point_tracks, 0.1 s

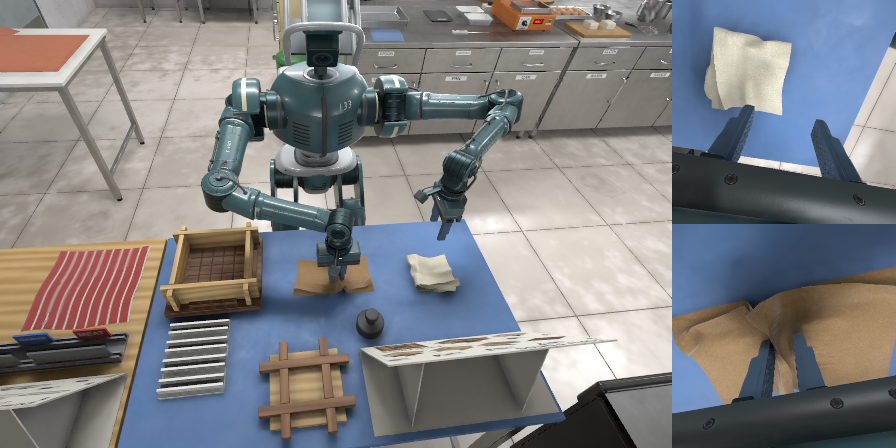R 2 144 1032, -4 69 72, -99 5 -11, 21. L 280 8 1011, -4 69 72, -9 -72 68, 60. Base. Camera 862, 4 -69 -72
0: (337.5, 246.9, 0.945)
1: (342.7, 273.9, 1.034)
2: (328.4, 274.9, 1.030)
10: (448.6, 193.1, 0.924)
11: (433.1, 215.4, 1.039)
12: (441.2, 236.7, 0.984)
base: (0.000, 0.000, 0.000)

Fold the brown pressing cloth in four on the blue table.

0: (337.2, 247.1, 0.945)
1: (341.0, 274.2, 1.033)
2: (329.5, 275.0, 1.030)
